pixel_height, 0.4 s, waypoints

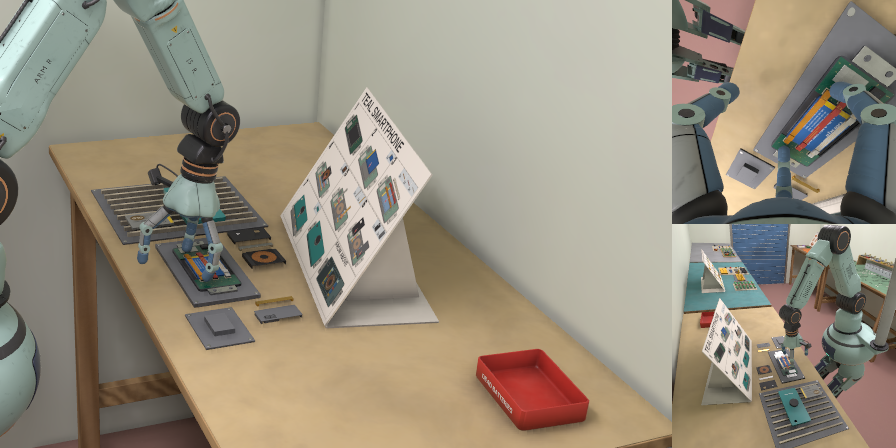R -205 870 1700, -18 98 -8, 89 20 40, 111, tips 0 -63 147, 56 32 147, -55 32 146. Base. Camera 907, 3 42 91, 100 -7 0

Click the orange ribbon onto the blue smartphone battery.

R183263046500499500499t500500500i500500500m500500500 B499500500
